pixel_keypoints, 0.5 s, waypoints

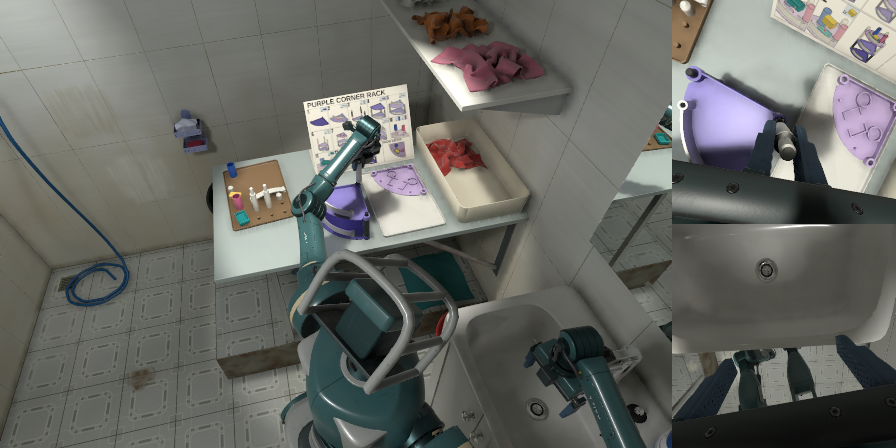R 474 367 960, 6 67 74, 36 67 -64, 110. L 76 -201 1470, -10 41 91, 89 -36 26, 20. Base. Camera 1165, -6 -67 -74

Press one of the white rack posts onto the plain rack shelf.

R726707500689703500729782500 L525383509523412507518414511 B500500500
